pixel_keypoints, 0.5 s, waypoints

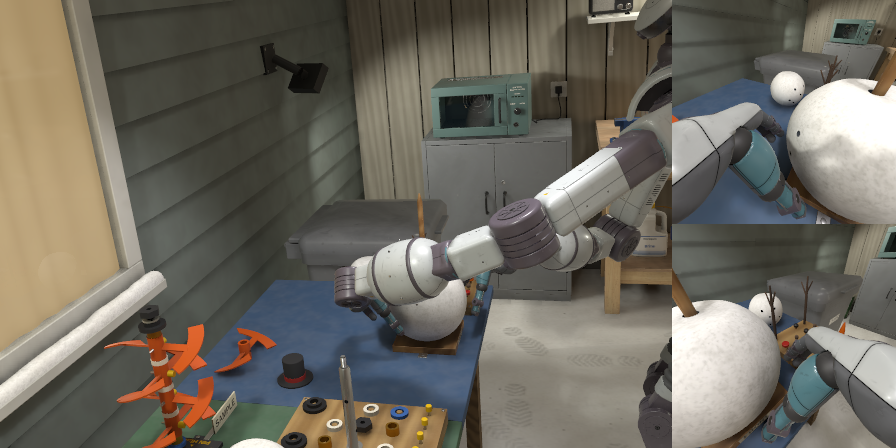R 359 213 1947, -43 90 12, -27 -25 93, 112, tips 22 -8 153, 30 124 155, 6 124 154. L 136 257 1878, 59 67 45, 40 24 -88, 112, tips 21 8 153, 30 -124 155, 6 -124 155. Base. Camera 914, -10 -94 -32

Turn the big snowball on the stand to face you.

R652579475633648484626618487t500500500i501499500m500499500 L523597535554660520546628527t500500500i500500500m500501500 B500500500
